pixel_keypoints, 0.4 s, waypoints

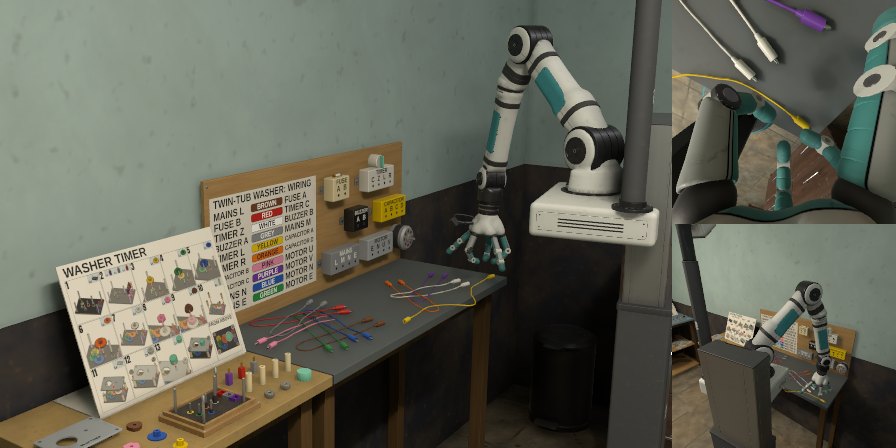R 437 116 2476, -6 98 19, 83 -6 55, 40, tips 0 -28 132, 113 -37 129, 17 23 133, -17 22 133, -113 -37 129. Base. Camera 721, 0 -97 -22

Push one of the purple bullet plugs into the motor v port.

R620500486613561484623557486t500499500i501500500m500499499r500500500l500499500
